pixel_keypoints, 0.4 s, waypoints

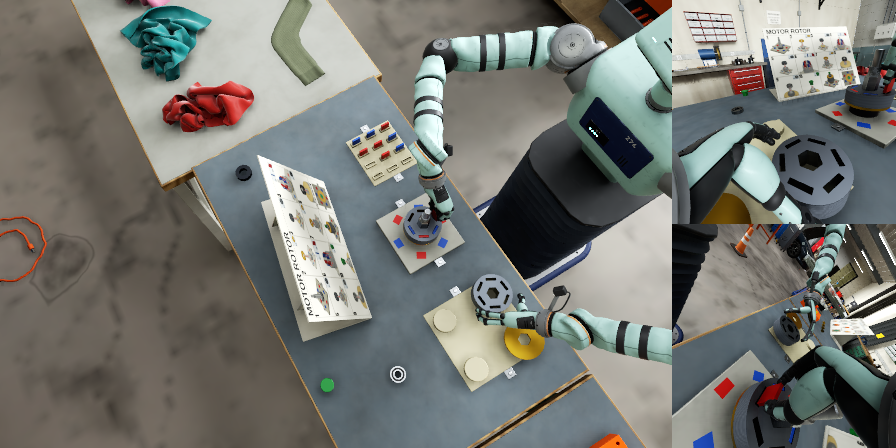R 263 -28 1246, -6 38 92, 50 81 -30, 12, tips 13 22 104, 13 55 105, 6 38 53. L 417 204 1219, -19 -30 93, 94 -34 8, 81, tips 13 19 99, 18 -98 99, 3 -98 100. Base. Camera 1279, -4 -34 -94

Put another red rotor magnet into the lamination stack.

R610457515595482512600491515t501511497i502489497m500500500 L687652500t500500499i500500499m500500500 B500500500
